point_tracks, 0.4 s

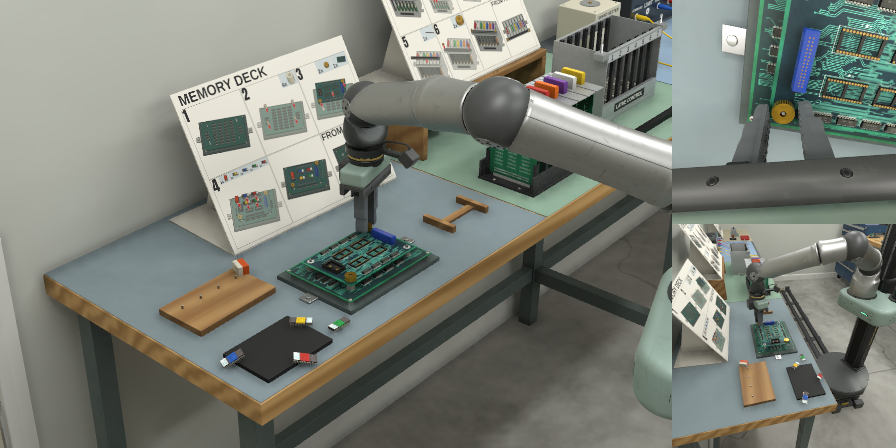R 53 -5 1981, 2 88 48, -46 44 -77, 25. Base. Camera 1004, -2 -88 -48
0: (364.5, 158.8, 1.923)
1: (370.5, 214.6, 1.999)
2: (359.5, 225.6, 1.964)
base: (0.000, 0.000, 0.000)

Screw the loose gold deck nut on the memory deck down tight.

0: (364.6, 152.0, 1.917)
1: (360.5, 208.0, 1.993)
2: (369.8, 219.2, 1.956)
